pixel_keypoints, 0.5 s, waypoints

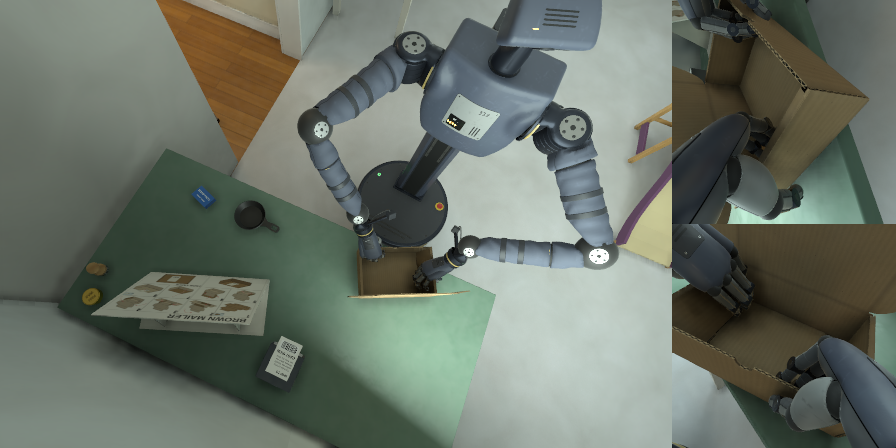R 163 98 1189, 35 17 92, 12 97 -22, 0, tips 17 39 124, 22 51 124, 2 50 124, -12 50 120, -26 48 109. L 340 203 1176, 12 70 71, 99 -6 -10, 50, tips 15 -23 124, 21 -89 125, 4 -87 126, -13 -86 122, -27 -65 109. Base. Camera 1981, 5 -28 -96

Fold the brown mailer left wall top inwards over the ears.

R534534511542534510543542510t503535481i498483491m503490495r500498499l499500500 L599552501600582505585584499t500495500i500503500r500500500l500501500 B500500500
